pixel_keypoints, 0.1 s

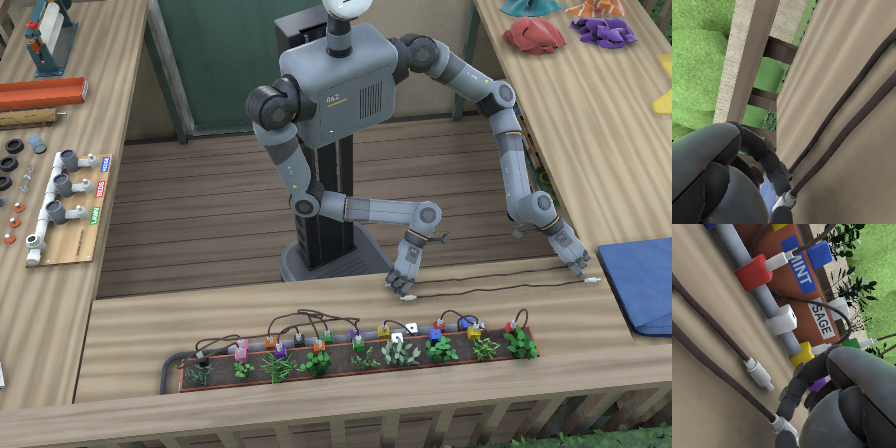R 161 173 1618, -46 62 64, -12 67 -74, 0, tips 17 34 107, 25 57 109, 6 44 65, -13 42 58. L 683 118 1637, 60 48 64, -29 -61 74, 0, tips 17 -34 107, 25 -58 109, 6 -44 65, -13 -41 58. Base. Camera 1412, -3 -61 -80

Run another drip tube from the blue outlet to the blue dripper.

R580553500t501505499i500495497m500501499r500501499 L723532500t501495498i499505497m500500499r500500499 B500500500
